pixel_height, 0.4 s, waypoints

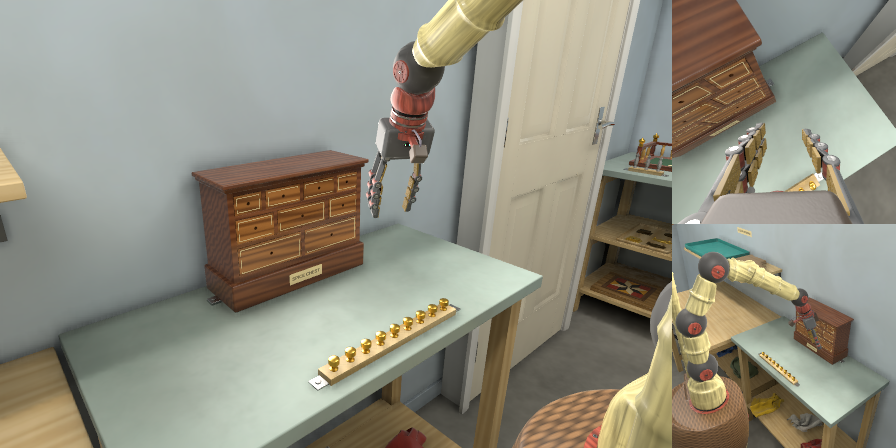R 112 273 853, -8 93 35, 98 0 21, 58. Base. Camera 462, 0 35 94, 100 0 0

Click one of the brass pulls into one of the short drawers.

R421239135479561500472 B500500500
